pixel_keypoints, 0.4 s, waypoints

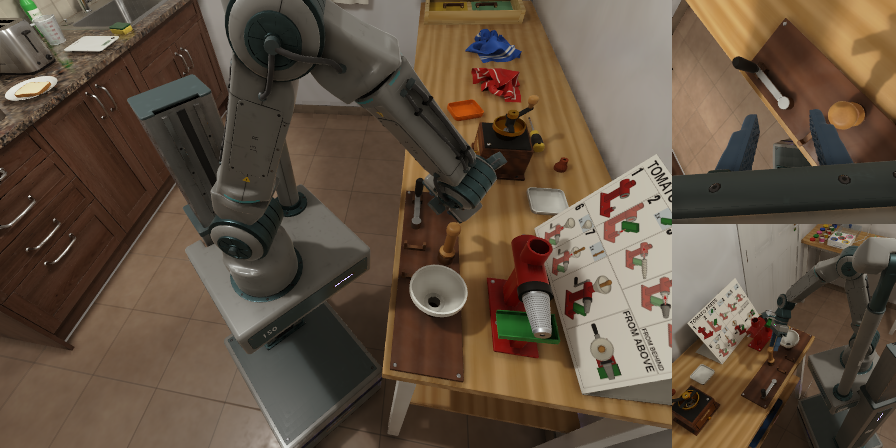R 238 -52 764, 15 7 99, 64 75 -15, 46. Base. Camera 1571, -8 -64 -76

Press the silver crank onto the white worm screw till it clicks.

R599438603578459585603476580 B500500500
